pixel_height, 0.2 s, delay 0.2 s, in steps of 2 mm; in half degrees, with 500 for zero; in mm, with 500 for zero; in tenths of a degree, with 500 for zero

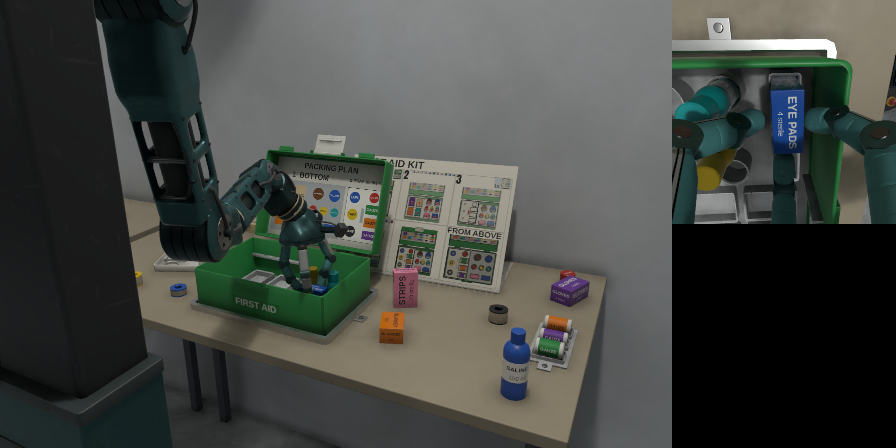R -68 501 1064, 9 99 -10, -86 3 -52, 36, tips 0 -26 152, 23 13 153, -23 13 152. Base. Camera 1391, -1 33 94, 100 3 0

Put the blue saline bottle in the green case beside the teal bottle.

R308272459501501500501t500500500i500500500m500500500 B500500500
